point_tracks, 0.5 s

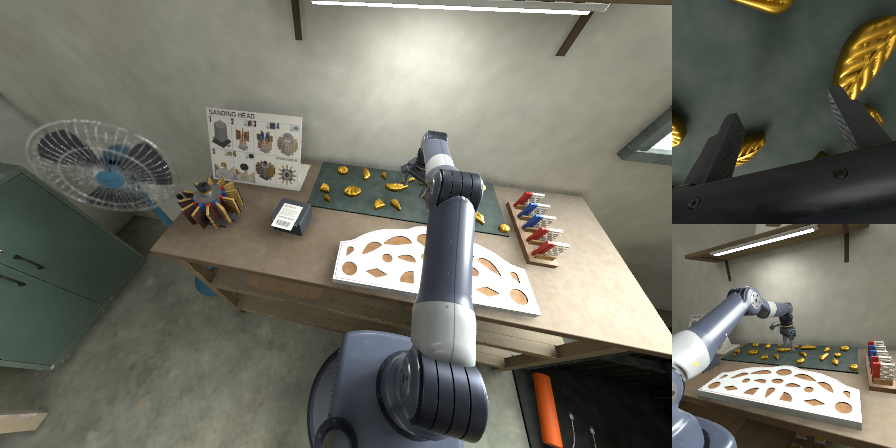R 321 -146 927, -2 55 83, -63 -65 42, 73. Base. Camera 707, 0 -61 -79
0: (422.4, 165.6, 0.827)
1: (421.3, 194.6, 0.908)
2: (404.0, 181.4, 0.947)
base: (0.000, 0.000, 0.000)

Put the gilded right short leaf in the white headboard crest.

0: (425.0, 161.6, 0.834)
1: (411.0, 187.1, 0.934)
2: (413.7, 168.1, 0.963)
